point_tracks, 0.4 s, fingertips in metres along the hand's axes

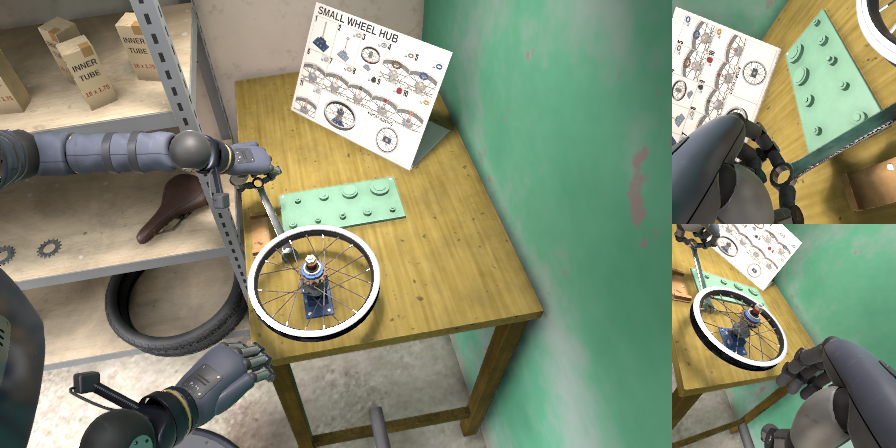R -140 225 739, 21 44 87, 54 -80 27, 40, tips 15 20 124, 21 75 125, 4 74 126, -12 75 122, -27 77 109. L -170 -87 1123, -6 35 94, -92 35 -19, 8, tips 18 -30 106, 18 -63 108, 7 -45 62, -10 -43 56, -22 -42 51. Base. Camera 897, -6 -63 -77
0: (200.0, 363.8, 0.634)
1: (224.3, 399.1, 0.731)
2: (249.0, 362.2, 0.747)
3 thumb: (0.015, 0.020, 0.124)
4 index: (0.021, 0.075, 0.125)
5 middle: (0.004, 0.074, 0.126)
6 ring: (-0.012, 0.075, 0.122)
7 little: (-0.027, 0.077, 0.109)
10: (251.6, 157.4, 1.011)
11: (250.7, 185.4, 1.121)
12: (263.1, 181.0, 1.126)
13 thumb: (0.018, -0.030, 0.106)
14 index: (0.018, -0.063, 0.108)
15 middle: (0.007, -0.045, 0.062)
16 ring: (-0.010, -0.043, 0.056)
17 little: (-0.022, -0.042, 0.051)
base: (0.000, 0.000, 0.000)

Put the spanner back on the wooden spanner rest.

0: (199.8, 363.9, 0.634)
1: (224.1, 399.3, 0.731)
2: (249.0, 362.2, 0.747)
3 thumb: (0.015, 0.019, 0.124)
5 middle: (0.004, 0.074, 0.125)
6 ring: (-0.012, 0.074, 0.121)
10: (245.4, 158.8, 1.010)
11: (249.5, 185.0, 1.122)
12: (258.5, 182.6, 1.124)
13 thumb: (0.018, -0.041, 0.101)
14 index: (0.020, -0.051, 0.102)
17 little: (-0.021, -0.042, 0.051)
